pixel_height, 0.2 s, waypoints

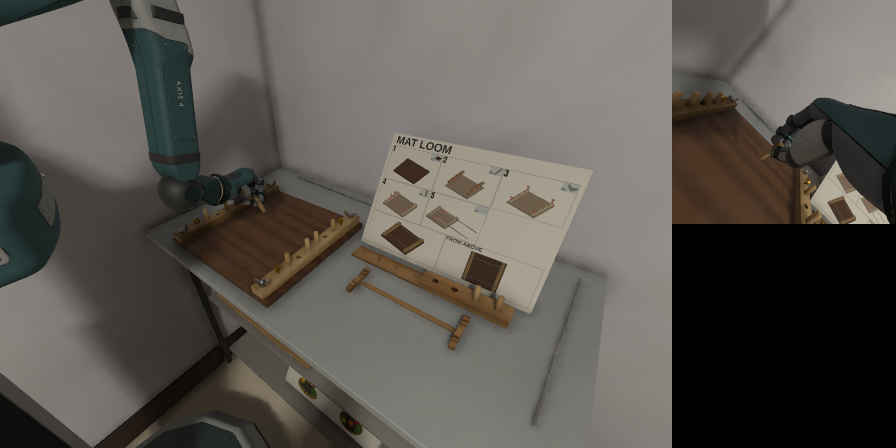R -224 389 687, 23 88 42, 41 -48 78, 2, tips 15 38 124, 24 55 125, 7 55 125. Base. Camera 526, -2 57 82, 100 4 0

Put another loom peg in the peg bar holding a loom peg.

R239198125485486507498t501510496i498494498m500495498 B500500500
